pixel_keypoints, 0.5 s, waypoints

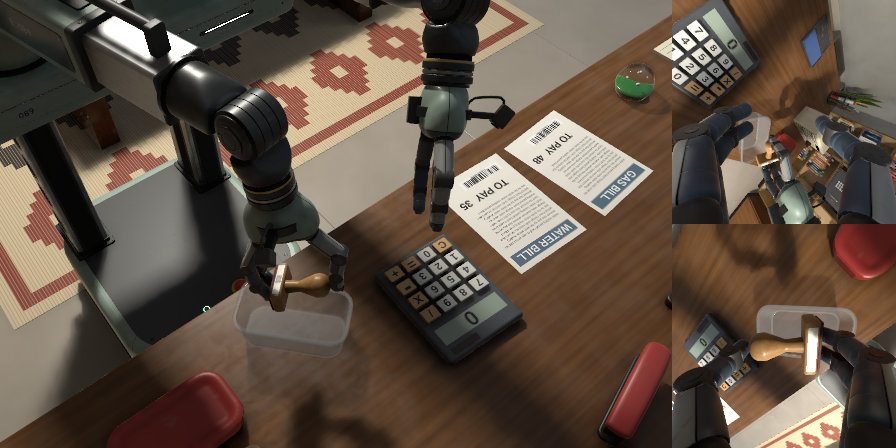R -45 76 858, 18 74 65, -98 6 20, 73, tips 0 -47 146, 12 43 146, -12 43 147. L 118 -18 805, -7 97 23, -2 23 -97, 70, tips 0 44 146, 12 -43 146, -12 -43 147. Camera 859, -1 -61 -79

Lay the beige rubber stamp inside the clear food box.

R446521513481607538424595526t500515499i500489499m500489499 L606327500600489497591465503t500500500i500500501m500500500
